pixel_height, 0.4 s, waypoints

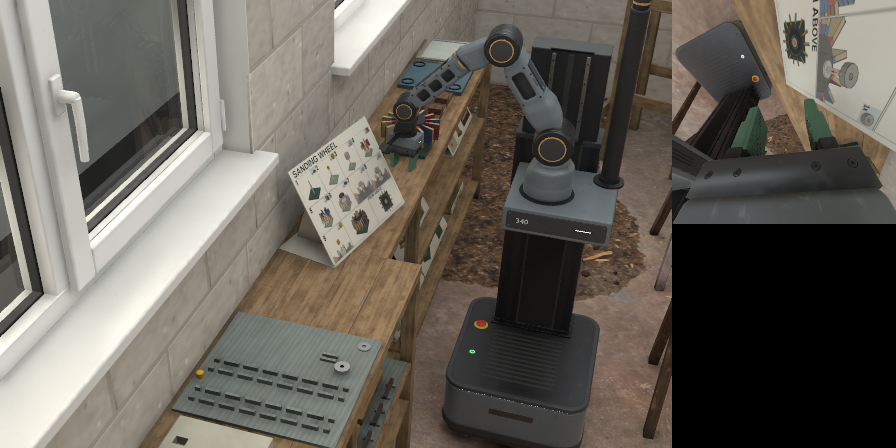R 205 1281 2403, -1 100 1, -87 -1 49, 48. Base. Camera 1437, 0 53 85, 100 0 0

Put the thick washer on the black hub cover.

R398196126499498500500 B500500500
